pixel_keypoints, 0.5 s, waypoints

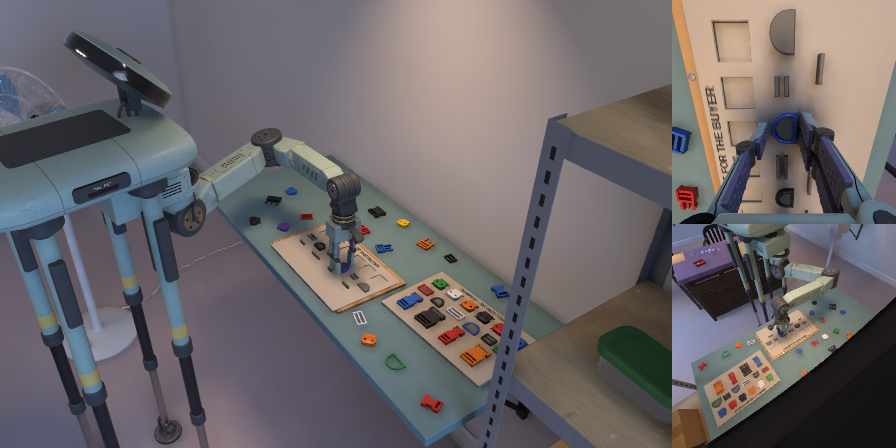R 20 109 1665, 0 83 56, -84 30 -45, 38. Base. Camera 1042, 0 -83 -55

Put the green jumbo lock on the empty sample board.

R505473513515521514494533510 B500500500
